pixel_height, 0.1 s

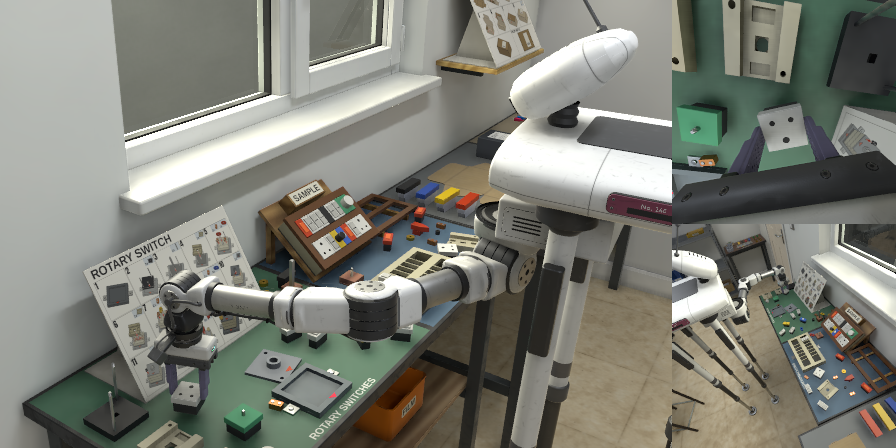R -267 912 1171, 0 100 -1, -98 0 21, 53. Base. Camera 971, 1 42 91, 100 -3 0

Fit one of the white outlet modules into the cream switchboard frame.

R191369102500498500490 B500500500
